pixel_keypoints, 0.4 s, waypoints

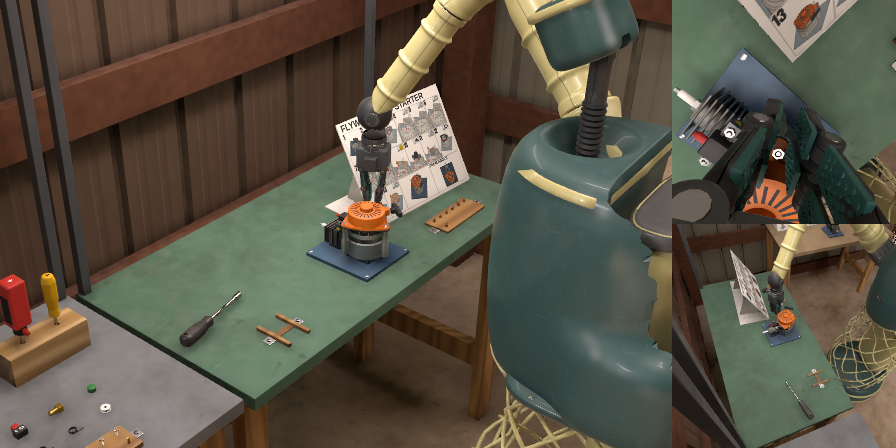R 95 -71 2399, 0 87 50, 97 12 -21, 15. Base. Camera 1279, 0 -86 -50

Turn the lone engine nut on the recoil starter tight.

R536393503530454502540456503 B500500501
